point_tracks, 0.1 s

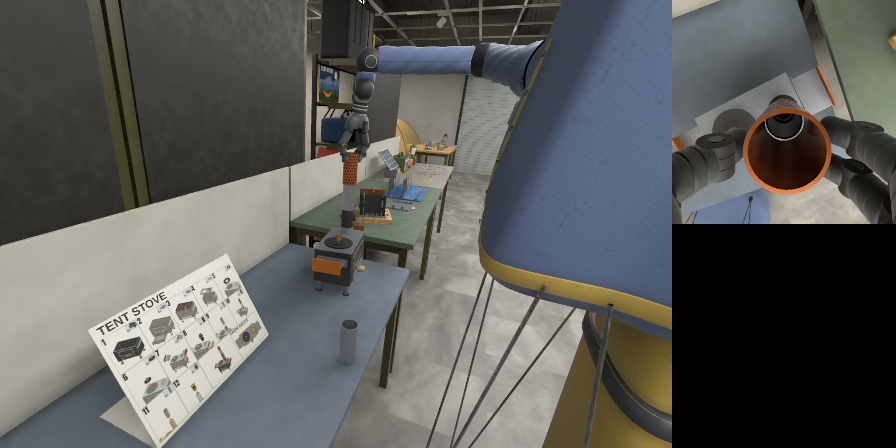R 63 -278 1342, -16 88 44, 72 -21 66, 49, tips 0 -36 176, 15 36 178, -15 35 178. Base. Camera 721, 5 -94 -34
0: (355.6, 126.1, 1.288)
1: (344.3, 156.2, 1.319)
2: (355.9, 155.0, 1.365)
3: (0.000, -0.036, 0.176)
4: (0.015, 0.036, 0.178)
5: (-0.015, 0.035, 0.178)
base: (0.000, 0.000, 0.000)

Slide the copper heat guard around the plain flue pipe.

0: (355.5, 127.2, 1.290)
1: (345.5, 157.1, 1.325)
2: (354.6, 156.2, 1.361)
3: (0.000, -0.009, 0.167)
4: (0.015, 0.014, 0.172)
5: (-0.015, 0.013, 0.172)
